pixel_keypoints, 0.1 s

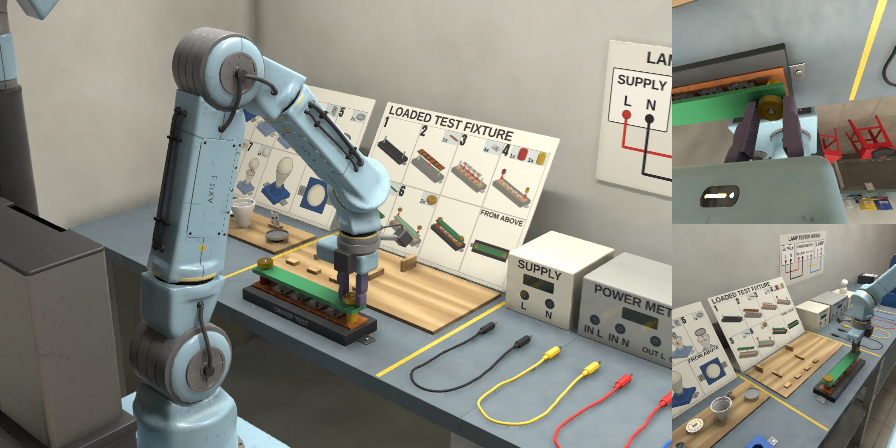R 37 121 1489, 1 93 37, 74 25 -63, 27. Camera 736, -1 -93 -37

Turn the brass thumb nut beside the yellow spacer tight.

R521507499513603497530613501
